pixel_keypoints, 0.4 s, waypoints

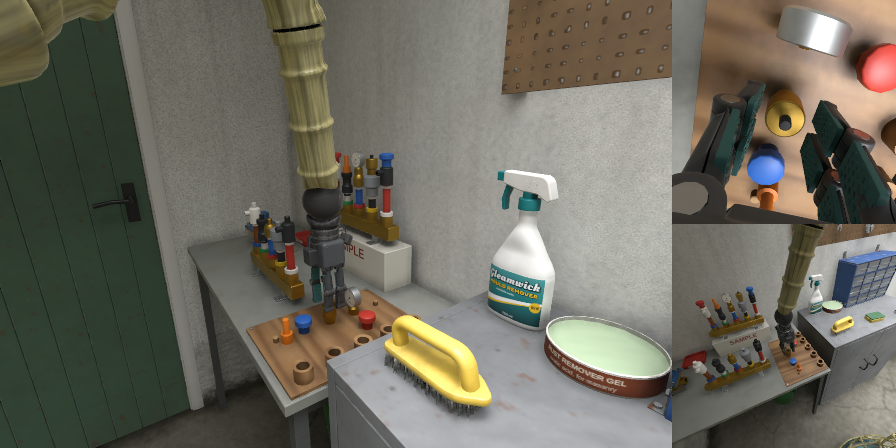R -18 171 798, 4 96 27, 52 21 -83, 43. Camera 449, -4 -96 -28

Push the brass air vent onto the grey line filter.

R489553508485615508498632509
